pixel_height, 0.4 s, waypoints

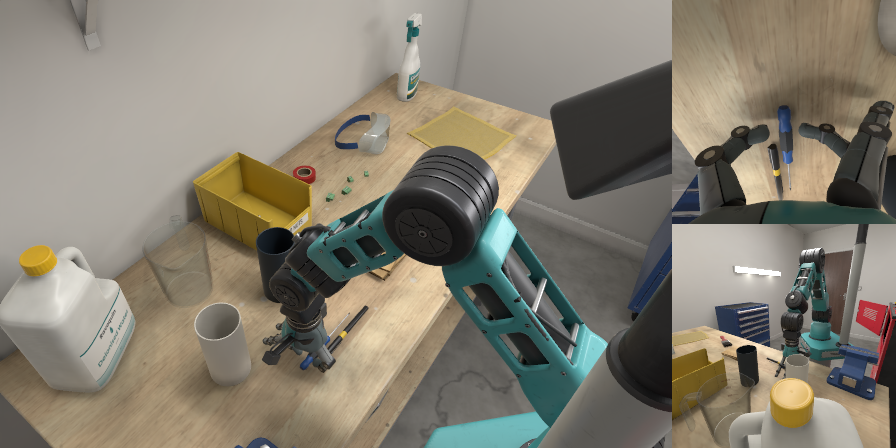R -53 801 484, 1 100 -1, -80 1 60, 27, tips 0 -22 107, 19 85 110, 0 20 109, -19 86 109. Camera 818, 0 69 73, 100 0 0

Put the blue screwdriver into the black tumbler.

R307364000500500500499t500500500i500501499m500500500r500500500
